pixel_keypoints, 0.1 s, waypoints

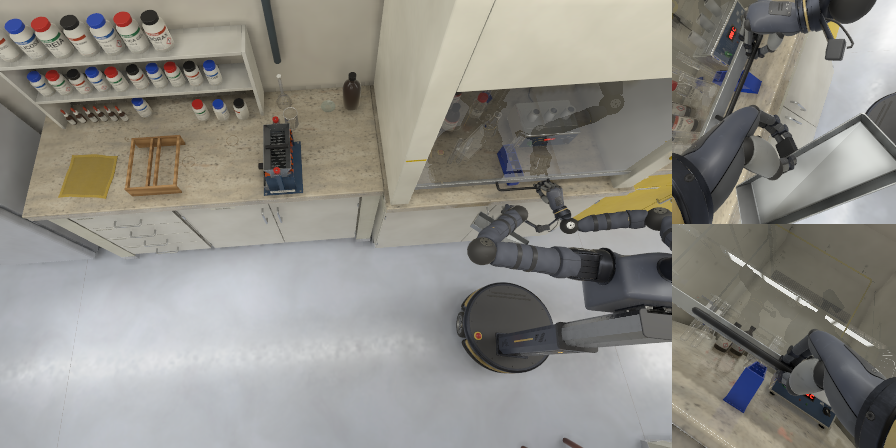R 926 -172 1736, -33 -55 77, -20 -75 -63, 0, tips 15 42 122, 20 53 126, 4 48 122, -12 47 122, -28 49 109. L 761 0 1680, -11 50 86, -58 67 -47, 24, tips 15 -26 124, 23 -65 126, 7 -65 125, -10 -43 56, -22 -42 51. Base. Camera 1690, -1 -36 -93

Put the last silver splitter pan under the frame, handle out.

R714468519694452518694446519t502521490i498474486m500498499r500500500l500500500 L682477500666501502669496498t503476492i498512496m499510496r500501500l500500500 B500500500
